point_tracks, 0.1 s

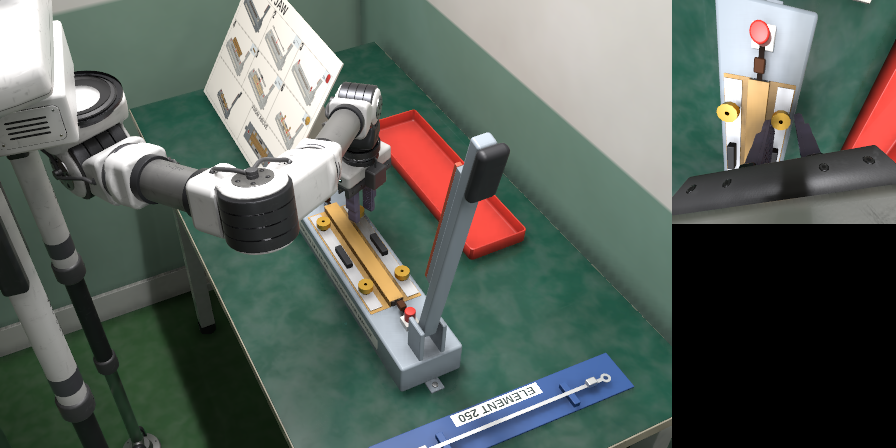R 45 -26 1439, 5 73 68, 67 -53 52, 29. Base. Camera 1055, -3 -73 -69
0: (358.7, 154.9, 1.356)
1: (351.4, 215.5, 1.426)
2: (369.4, 201.1, 1.451)
base: (0.000, 0.000, 0.000)

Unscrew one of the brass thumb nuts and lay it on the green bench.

0: (355.8, 154.0, 1.359)
1: (343.7, 210.3, 1.436)
2: (369.9, 203.9, 1.446)
base: (0.000, 0.000, 0.001)
